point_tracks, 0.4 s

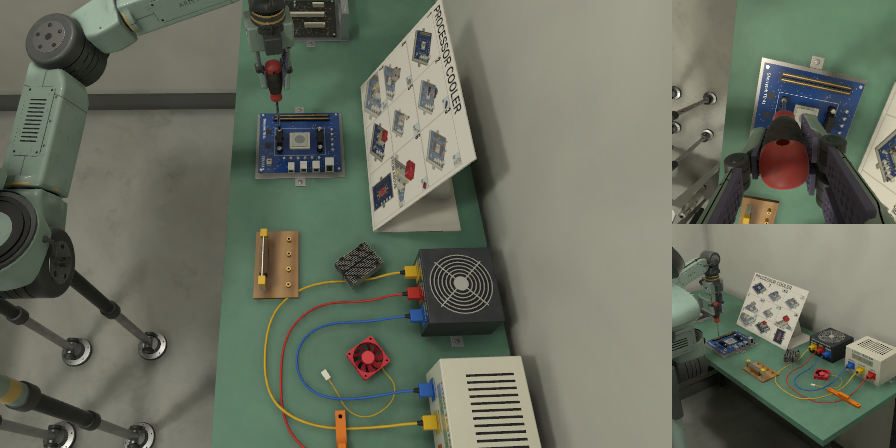R -127 -301 1023, -3 49 87, 97 -20 15, 31. Camera 1745, 3 -48 -87
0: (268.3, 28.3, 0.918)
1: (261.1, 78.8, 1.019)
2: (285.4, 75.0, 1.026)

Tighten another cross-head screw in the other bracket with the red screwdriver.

0: (273.1, 21.4, 0.906)
1: (269.8, 76.2, 1.003)
2: (286.1, 66.4, 1.017)
